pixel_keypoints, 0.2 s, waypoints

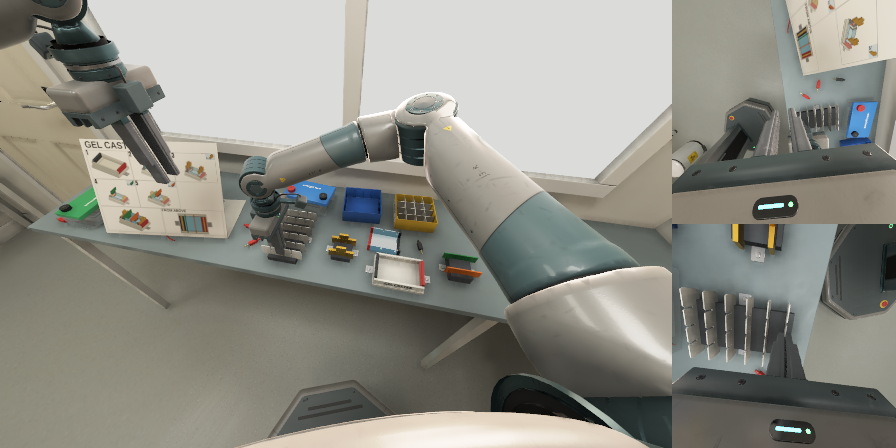R -164 75 672, 0 67 74, -20 73 -66, 1. L -335 -101 446, 0 67 74, 21 -72 66, 18. Camera 598, 0 -67 -74

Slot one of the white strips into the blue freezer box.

R433473437443517442442521450 L289327500
